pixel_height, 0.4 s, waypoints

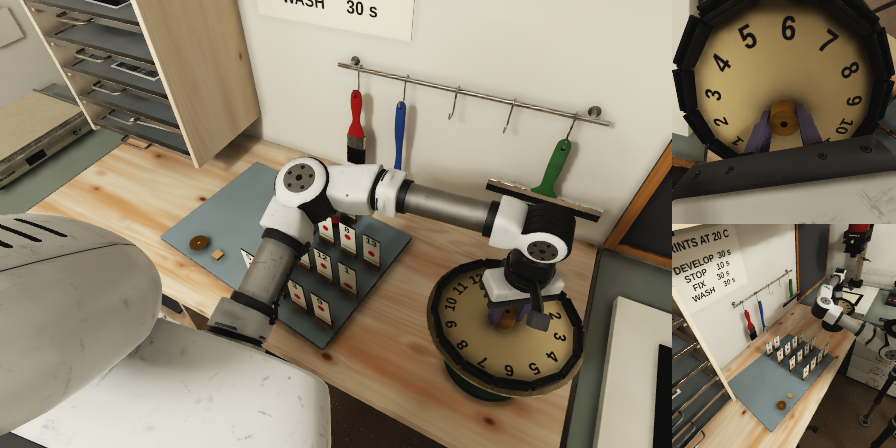R 264 670 379, 0 100 1, -99 0 -12, 33. Base. Camera 844, -4 74 67, 100 5 0

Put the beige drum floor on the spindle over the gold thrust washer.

R504319163500500499467 B499500500
